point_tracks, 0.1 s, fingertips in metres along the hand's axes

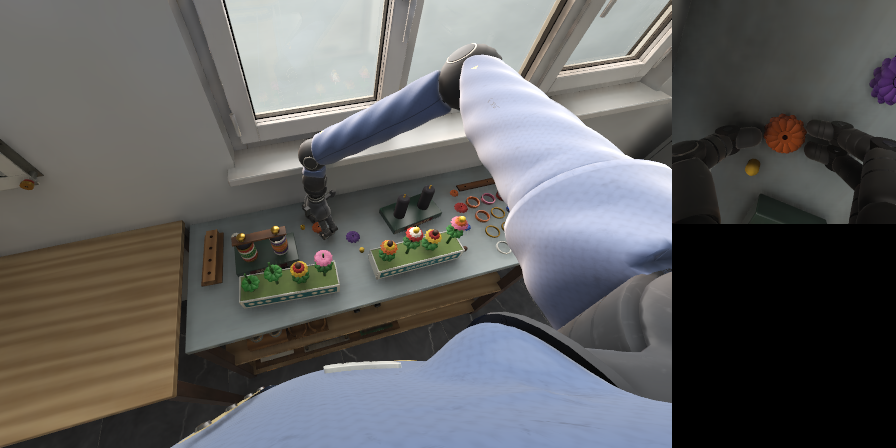R -68 12 1094, 0 57 82, 64 63 -44, 51, tips 0 -38 161, 15 36 162, -15 36 162. Base. Head -15 55. Camera 1651, 0 -57 -82
0: (316.2, 207.1, 0.996)
1: (312.3, 220.3, 1.110)
2: (323.5, 231.8, 1.079)
3 thumb: (0.000, -0.038, 0.161)
4 index: (0.015, 0.036, 0.162)
5 middle: (-0.015, 0.036, 0.162)
base: (0.000, 0.000, 0.000)
head: (-0.262, 0.960)

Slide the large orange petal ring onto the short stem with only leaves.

0: (316.4, 207.7, 0.998)
1: (313.3, 221.6, 1.110)
2: (322.7, 231.4, 1.084)
3 thumb: (0.000, -0.032, 0.159)
4 index: (0.015, 0.031, 0.160)
5 middle: (-0.015, 0.031, 0.160)
head: (-0.260, 0.959)
